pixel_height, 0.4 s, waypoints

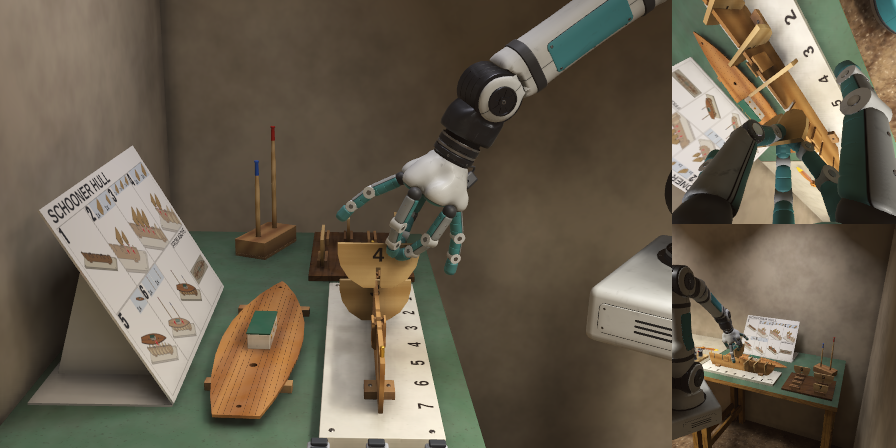R 92 347 1052, -45 89 5, -2 4 -100, 2, tips 0 -10 146, 89 -29 145, 6 7 146, -6 7 147, -89 -29 145. Base. Camera 517, 0 28 96, 100 -1 0

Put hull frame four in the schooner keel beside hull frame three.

R397263146498499500498t500516489i500500500m490487489r510487489l500500500
